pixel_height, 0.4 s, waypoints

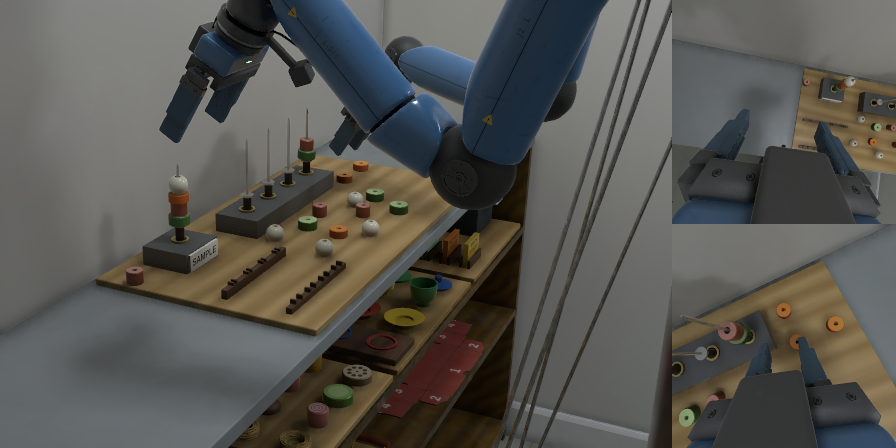R 30 555 1851, -44 82 37, 64 0 77, 40. L -168 343 1240, -46 87 21, 42 0 91, 94. Base. Camera 651, 1 36 93, 100 -2 0

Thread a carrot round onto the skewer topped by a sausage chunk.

R361146059500500500500 L195118308500500500500 B500500500
